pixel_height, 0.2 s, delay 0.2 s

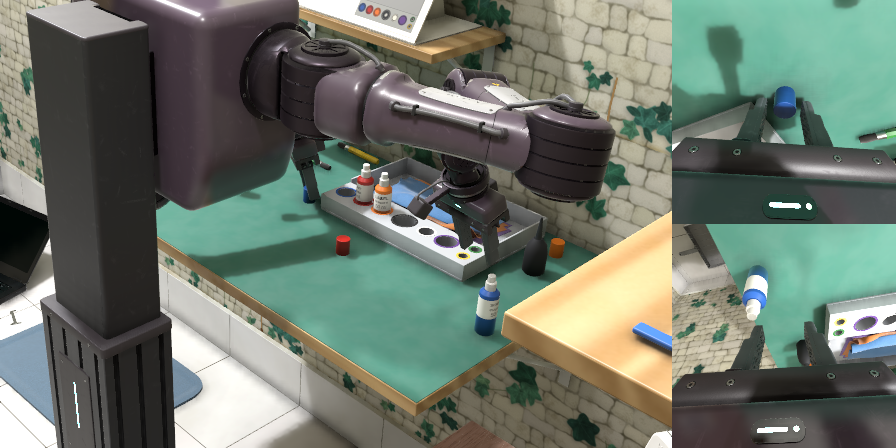R 256 718 1271, 28 93 23, -62 0 78, 45. L -10 823 1666, 25 97 7, -25 0 97, 38. Base. Camera 852, 2 48 88, 100 -5 0

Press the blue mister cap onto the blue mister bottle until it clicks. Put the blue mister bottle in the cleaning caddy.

R491261131498507501500 L309191020500500500500
